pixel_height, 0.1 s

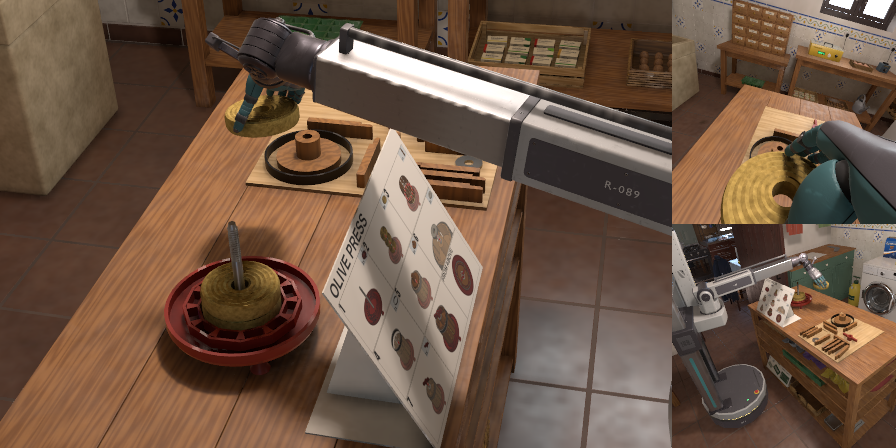R -172 882 1568, -36 91 18, 44 0 90, 93, tips 16 -15 119, 21 102 119, 4 114 120, -12 113 115, -29 98 100. Base. Camera 1137, -3 58 81, 100 5 0

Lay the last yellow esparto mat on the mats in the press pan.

R257107256500500500499t493517502i500500500m503482504r500490504l502497501 B492556477
